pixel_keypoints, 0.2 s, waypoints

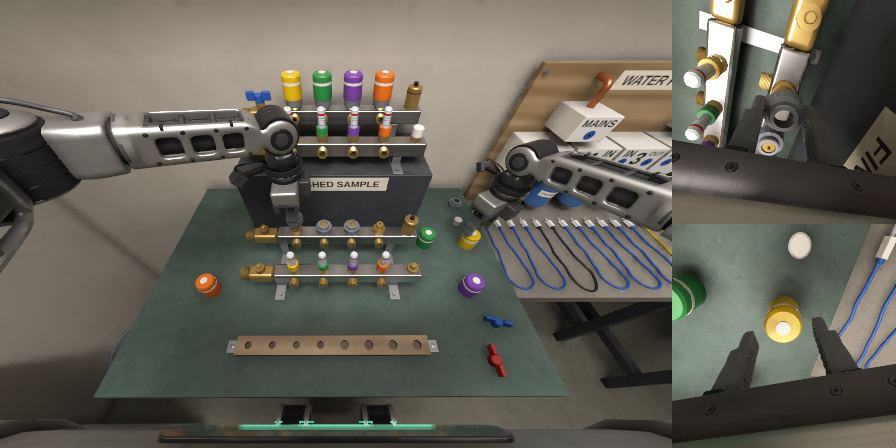R 372 8 588, 0 64 77, 90 -33 27, 56. L -96 -17 519, 0 64 77, -7 -77 64, 37. Base. Head 0 50. Camera 1331, 0 -64 -77

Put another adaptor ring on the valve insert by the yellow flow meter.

R666452500629510500650496500 L449426501458477495457499507 B500500500 E500499
